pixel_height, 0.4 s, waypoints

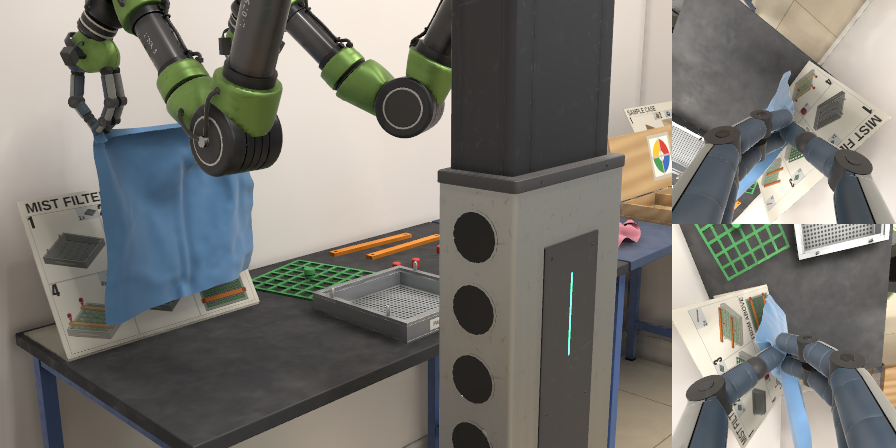R -174 148 1539, 0 100 0, 59 0 -80, 0, tips 0 -9 144, 12 1 145, -12 4 144. L -394 149 1338, 1 100 -1, -96 1 29, 0, tips 0 5 145, 12 -1 146, -12 -5 147. Base. Camera 559, -1 24 97, 100 3 0

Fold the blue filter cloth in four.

R245131366501498500500t500519490i500485492m500487494 L101149366501508501501t500476485i500517491m500520490 B500500500
